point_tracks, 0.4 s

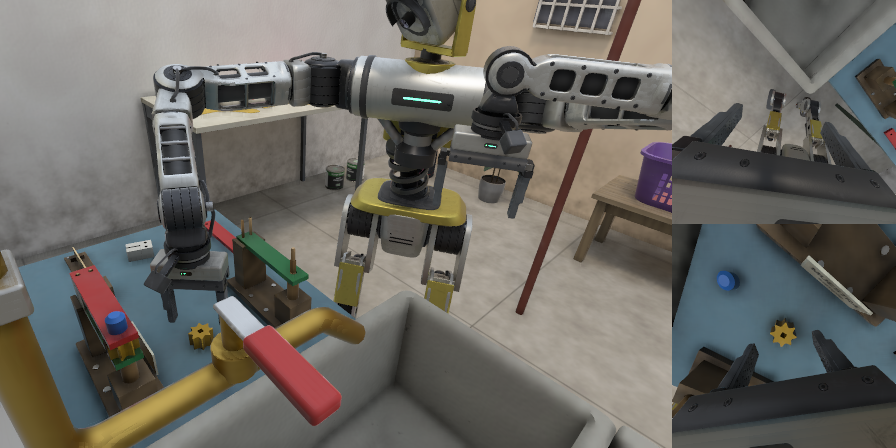R -242 159 712, -6 87 49, -100 -5 -3, 76. L 229 -34 676, -6 87 49, -96 -18 20, 110. Base. Camera 568, 6 -87 -49
0: (188.7, 256.9, 0.653)
1: (224.4, 315.0, 0.713)
2: (169.0, 312.8, 0.710)
10: (491.1, 131.6, 0.616)
11: (433.6, 195.9, 0.689)
12: (514.4, 209.2, 0.663)
base: (0.000, 0.000, 0.000)

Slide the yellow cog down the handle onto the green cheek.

0: (191.1, 268.7, 0.665)
1: (222.9, 324.8, 0.725)
2: (174.6, 322.8, 0.722)
10: (491.3, 131.7, 0.616)
11: (433.7, 196.0, 0.689)
12: (514.6, 209.3, 0.663)
